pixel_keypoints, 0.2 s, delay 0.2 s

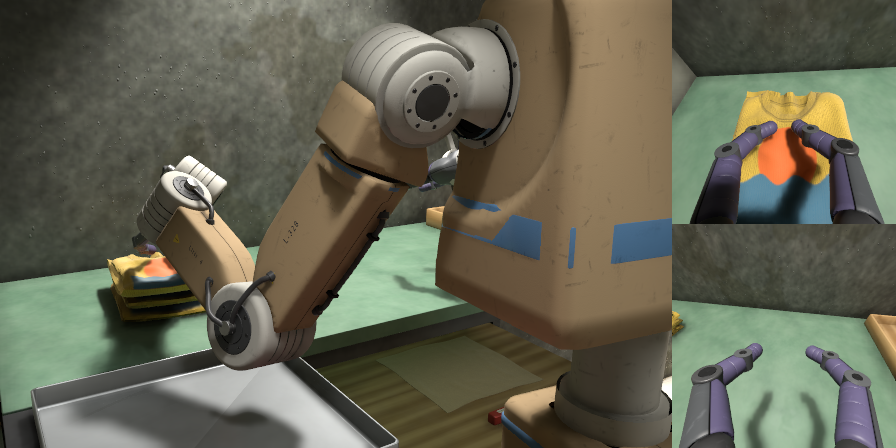R 143 -66 1141, -54 25 80, 80 -13 58, 50, tips 0 -33 146, 0 33 146. L -291 39 1011, -43 37 82, 86 -11 49, 16, tips 0 17 146, 0 -15 147. Base. Camera 1175, 1 -97 -24

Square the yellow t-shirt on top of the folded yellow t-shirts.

R619416500562449501587444499t500500500i500500500 L341498501338535502314539500t500500500i500500500 B500500500
